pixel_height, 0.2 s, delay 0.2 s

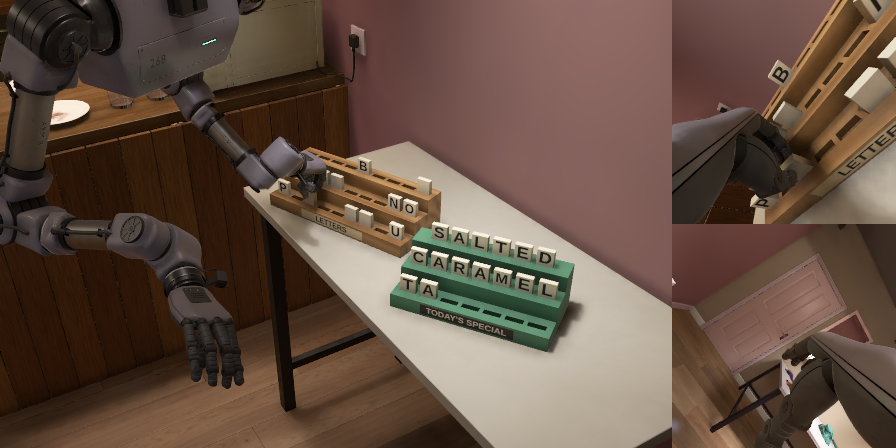R -211 751 818, 1 79 -61, 61 -49 -62, 96, tips 15 -12 123, 26 105 124, 5 106 125, -16 106 122, -40 102 103. L -100 893 1641, -14 92 36, -64 19 -75, 16, tips 15 -31 124, 22 -62 125, 5 -62 125, -11 -40 66, -27 -38 59. Base. Camera 965, -2 52 86, 100 4 0

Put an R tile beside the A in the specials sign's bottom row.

R213375214t500500500 L309192065500500500501t500500500i500500500m500500500r500500500l500500500 B500500500
